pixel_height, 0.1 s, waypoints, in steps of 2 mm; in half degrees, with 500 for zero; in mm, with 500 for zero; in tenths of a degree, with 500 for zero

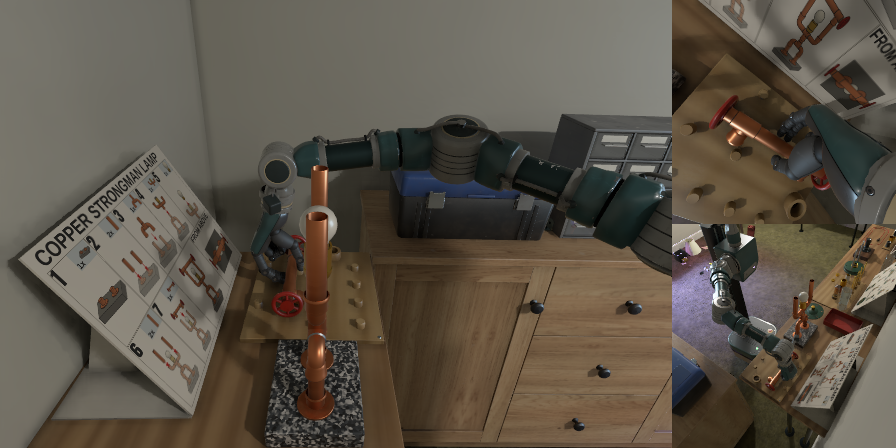R -78 469 685, 54 84 2, -84 54 -2, 30, tips 15 25 124, 23 70 125, 6 70 126, -10 40 66, -22 39 60. Base. Camera 1327, 1 46 89, 100 -3 0

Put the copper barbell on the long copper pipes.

R289269429500500500475t500506501i498491501m498491500r500500499l501501499 B500500500
